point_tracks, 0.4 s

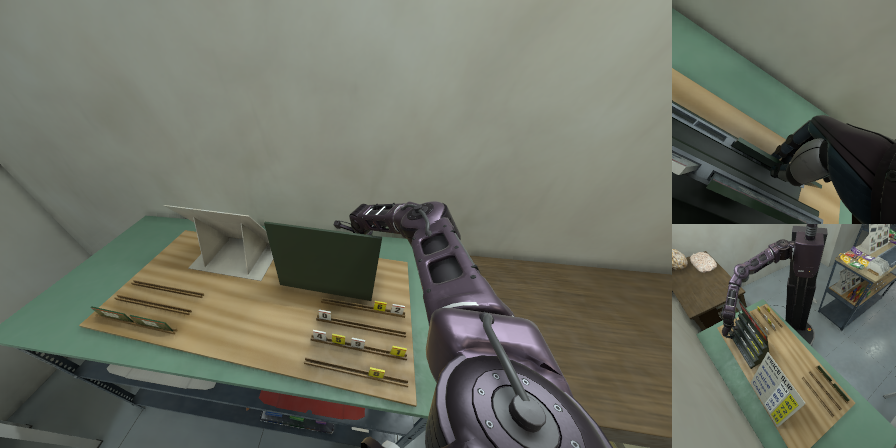R 78 108 823, -12 92 37, 33 -32 89, 2, tips 12 30 105, 20 44 106, 5 46 105, -9 36 47, -18 35 43. Base. Camera 682, 0 -78 -63
0: (361.8, 222.2, 0.778)
1: (355.6, 253.6, 0.813)
2: (357.1, 251.0, 0.833)
3: (0.012, 0.030, 0.105)
4: (0.020, 0.044, 0.106)
5: (0.005, 0.046, 0.105)
6: (-0.009, 0.036, 0.047)
7: (-0.018, 0.035, 0.043)
base: (0.000, 0.000, 0.000)

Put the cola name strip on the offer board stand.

0: (361.8, 222.3, 0.778)
1: (355.0, 254.8, 0.805)
2: (357.7, 250.1, 0.840)
3: (0.013, 0.024, 0.104)
4: (0.019, 0.056, 0.106)
5: (0.005, 0.054, 0.105)
6: (-0.009, 0.035, 0.050)
7: (-0.018, 0.034, 0.046)
